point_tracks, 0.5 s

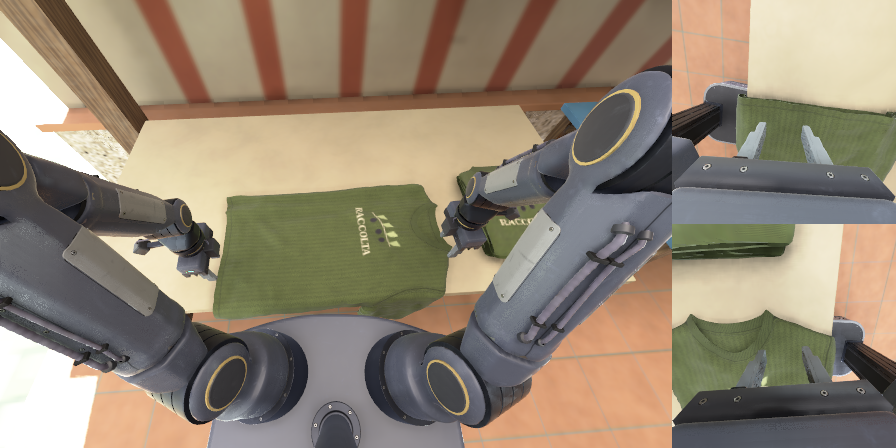R 299 52 710, 0 52 86, 12 85 -51, 50. L -310 106 676, 0 51 86, -12 -85 51, 50. Base. Camera 732, 0 -52 -86
0: (467.1, 218.5, 0.607)
1: (443.6, 231.0, 0.728)
2: (452.5, 254.7, 0.692)
10: (190.1, 243.5, 0.574)
11: (213.6, 252.3, 0.694)
12: (210.4, 278.2, 0.659)
base: (0.000, 0.000, 0.000)

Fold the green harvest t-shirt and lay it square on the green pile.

0: (462.2, 237.3, 0.641)
1: (440.5, 246.3, 0.761)
2: (448.9, 269.6, 0.725)
10: (199.4, 263.9, 0.606)
11: (220.3, 269.0, 0.726)
12: (217.6, 294.6, 0.690)
